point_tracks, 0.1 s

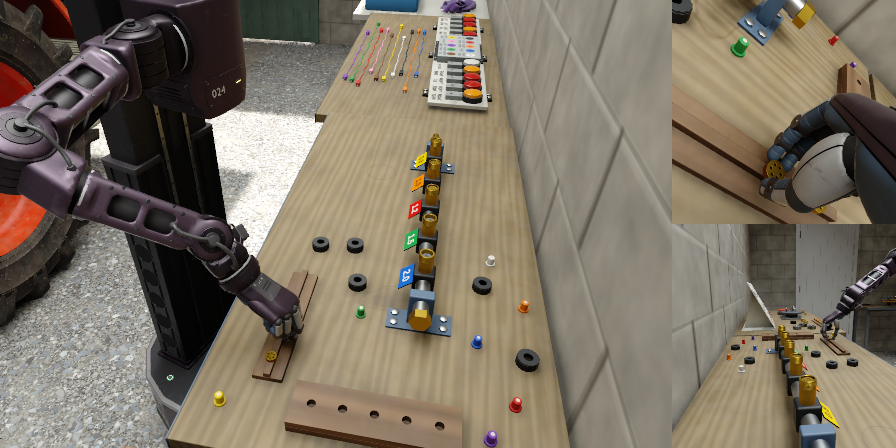R -89 172 818, -1 80 59, 95 18 -24, 13, tips 13 26 105, 20 52 105, 5 52 106, -8 34 55, -17 33 50. Base. Camera 1495, 0 -80 -60
0: (275.1, 273.7, 0.747)
1: (270.4, 326.4, 0.822)
2: (289.5, 331.2, 0.814)
3: (0.013, 0.026, 0.105)
4: (0.020, 0.052, 0.105)
5: (0.005, 0.052, 0.106)
6: (-0.008, 0.034, 0.055)
7: (-0.017, 0.033, 0.050)
base: (0.000, 0.000, 0.000)

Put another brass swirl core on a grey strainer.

0: (275.2, 273.8, 0.747)
1: (274.2, 327.4, 0.820)
2: (285.6, 330.3, 0.816)
3: (0.013, 0.029, 0.104)
4: (0.020, 0.051, 0.105)
5: (0.005, 0.050, 0.105)
